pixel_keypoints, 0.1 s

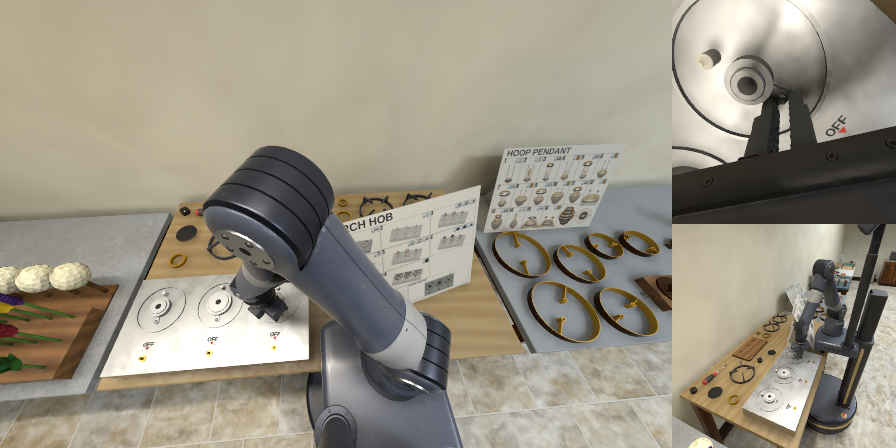R -186 260 676, 1 59 81, 81 47 -35, 12. Base. Camera 778, 0 -59 -81

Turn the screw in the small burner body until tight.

R429608499434626492444629505 B500500500
